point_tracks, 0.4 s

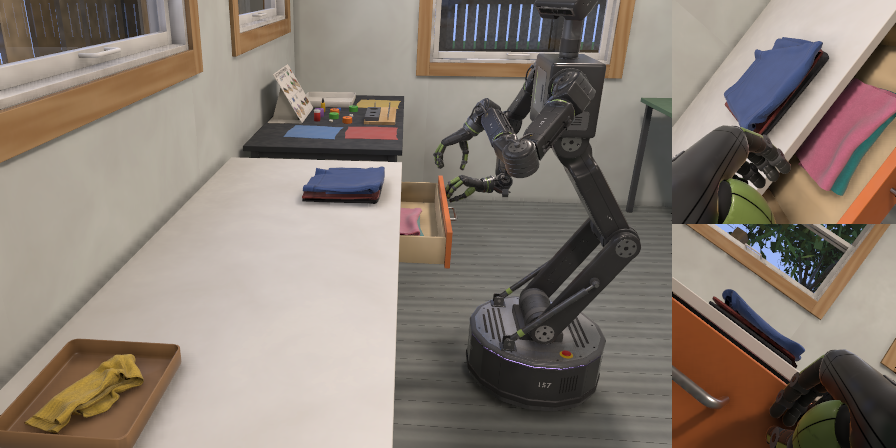R 453 -104 2359, -77 62 13, -62 -68 -40, 6, tips 15 36 125, 21 57 126, 4 57 125, -13 58 122, -27 60 110. L 397 -202 2053, -3 95 32, 91 15 -38, 55, tips 15 -12 124, 21 -81 125, 4 -82 125, -13 -82 122, -27 -84 110. Base. Camera 1534, 0 -93 -38
0: (474.3, 177.2, 2.343)
1: (451.7, 198.8, 2.364)
2: (448.1, 194.2, 2.354)
3: (0.015, 0.036, 0.125)
4: (0.021, 0.057, 0.126)
5: (0.004, 0.057, 0.125)
6: (-0.013, 0.058, 0.122)
7: (-0.027, 0.060, 0.110)
10: (453.9, 129.2, 2.015)
11: (461.6, 165.3, 2.039)
12: (440.1, 162.9, 2.068)
13: (0.015, -0.012, 0.124)
14: (0.021, -0.081, 0.125)
15: (0.004, -0.082, 0.125)
16: (-0.013, -0.082, 0.122)
17: (-0.027, -0.084, 0.110)
base: (0.000, 0.000, 0.000)

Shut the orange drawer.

0: (467.4, 178.0, 2.345)
1: (444.2, 198.8, 2.368)
2: (440.6, 194.0, 2.358)
4: (0.021, 0.058, 0.126)
5: (0.004, 0.057, 0.126)
6: (-0.013, 0.061, 0.122)
7: (-0.028, 0.059, 0.110)
10: (453.9, 129.2, 2.015)
11: (461.7, 165.3, 2.040)
12: (440.2, 162.9, 2.068)
13: (0.016, -0.011, 0.124)
14: (0.021, -0.082, 0.125)
